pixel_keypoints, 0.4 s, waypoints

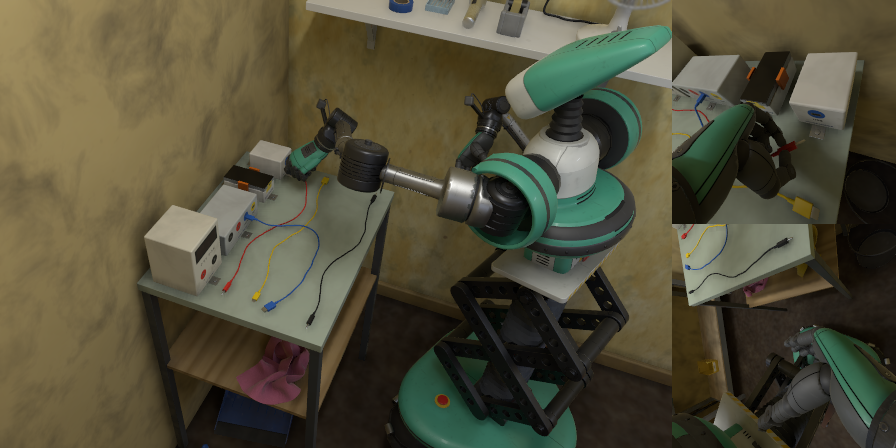R 365 -116 1600, 5 84 -54, -66 44 61, 96, tips 15 -12 123, 21 106 124, 4 106 125, -13 107 122, -28 104 102. L -96 -139 1715, -5 54 84, 93 -28 24, 0, tips 18 -36 106, 18 -57 108, 7 -44 65, -10 -42 58, -22 -41 53. Base. Camera 1901, 6 -73 -68

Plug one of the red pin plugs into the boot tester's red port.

R629381500 L463383475464418480460423478t500497499i501505498m500499498r500499499l500499499 B500500500
